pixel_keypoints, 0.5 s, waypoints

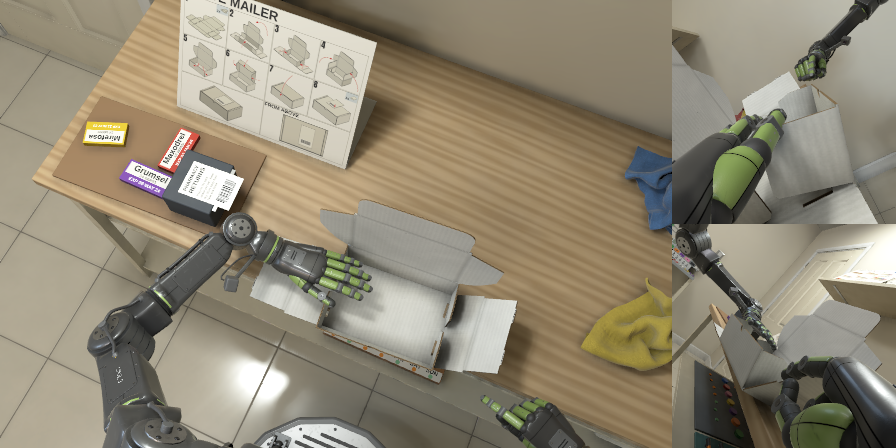R 316 352 1170, -44 -18 88, -57 -71 -42, 0, tips 33 78 95, 29 110 121, 5 40 64, -10 38 58, -22 38 54. L -19 142 1283, 46 58 67, -82 -2 58, 30, tips 57 -103 74, 26 -143 97, 4 -153 102, -18 -145 98, -40 -122 86. Base. Camera 2058, 0 -37 -93

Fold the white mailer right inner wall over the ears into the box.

R725758509683741512678730515i500500500m500500500r500500501l500500500 L460559506478604508501608506t505505504i500500500m500500500r500500500l500501501 B500500500
